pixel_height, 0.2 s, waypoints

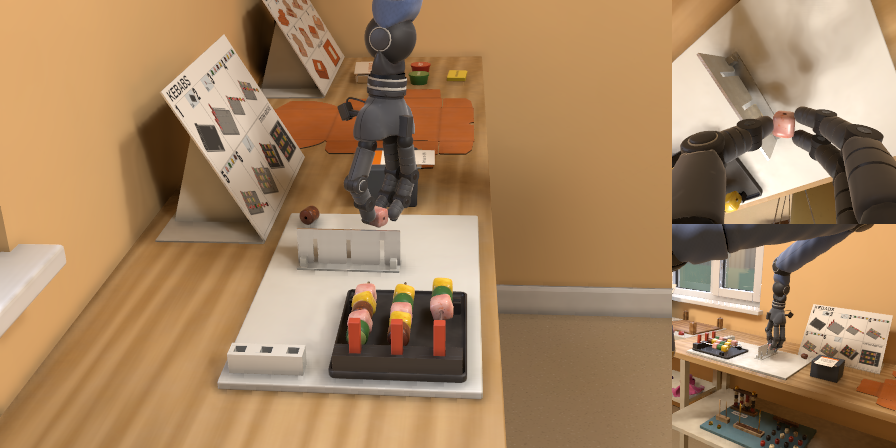R 43 559 1333, -10 99 -10, 66 14 74, 22, tips 0 -23 176, 15 21 178, -15 21 178. Base. Camera 651, -2 40 92, 100 4 0

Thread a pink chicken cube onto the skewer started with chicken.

R391200115501527498485t500513495i500490496m500489497 B500500500
